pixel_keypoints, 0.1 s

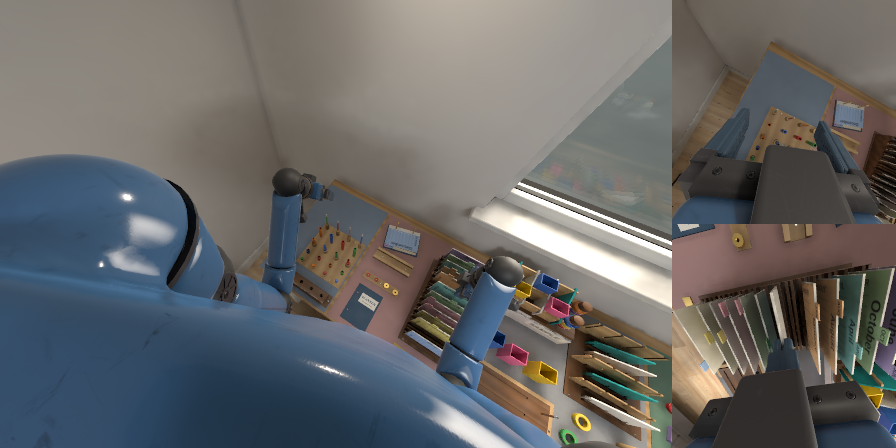R 411 230 743, 0 51 86, 56 -72 42, 2. L -65 -106 779, 24 -1 97, 95 22 -23, 94. Base. Camera 1695, 0 -52 -86

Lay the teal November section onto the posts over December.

R642581477617593491619589484 L467446500 B500500500
